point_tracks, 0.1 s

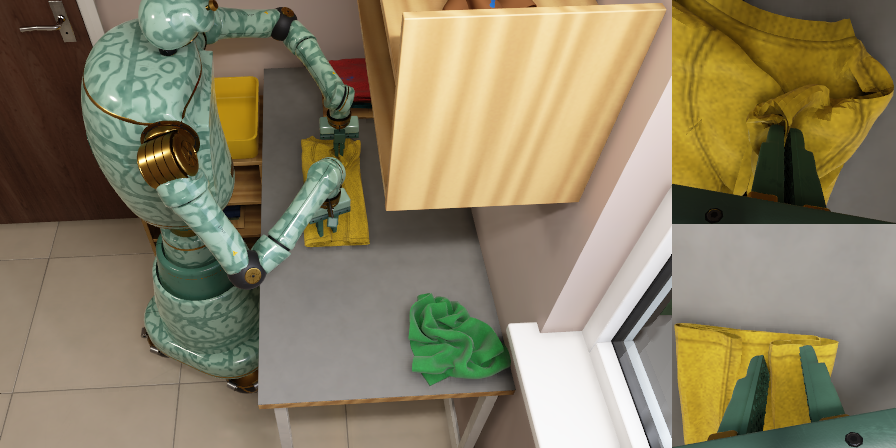R -23 14 1668, -1 62 78, -92 30 -24, 26. L 9 -218 1907, 0 62 79, 100 -4 3, 3. Base. Camera 2193, 0 -62 -78
0: (325.8, 198.5, 1.574)
1: (334.2, 225.7, 1.674)
2: (317.8, 231.0, 1.663)
10: (338.0, 120.4, 1.812)
11: (341.9, 150.1, 1.907)
12: (334.2, 150.4, 1.906)
base: (0.000, 0.000, 0.000)

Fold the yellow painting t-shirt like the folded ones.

10: (336.6, 119.5, 1.810)
11: (340.1, 149.3, 1.904)
12: (333.5, 149.6, 1.904)
